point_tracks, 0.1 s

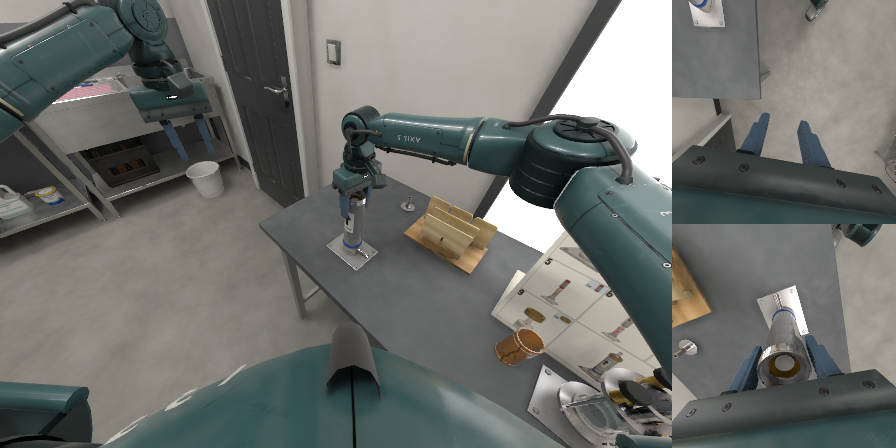R 49 -43 582, 0 71 71, -79 43 -43, 58. L -293 -155 473, 0 71 70, -84 38 -38, 40. Base. Head 3 45. Camera 551, 0 -71 -70
0: (357.3, 165.5, 0.497)
1: (365.1, 200.7, 0.599)
2: (342.2, 212.8, 0.565)
10: (165.5, 83.9, 0.388)
11: (179.7, 153.0, 0.461)
12: (210.7, 145.8, 0.484)
base: (0.000, 0.000, 0.000)
head: (0.052, 0.780)

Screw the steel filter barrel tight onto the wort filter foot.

0: (357.0, 165.4, 0.497)
1: (365.4, 204.5, 0.587)
2: (342.1, 208.6, 0.576)
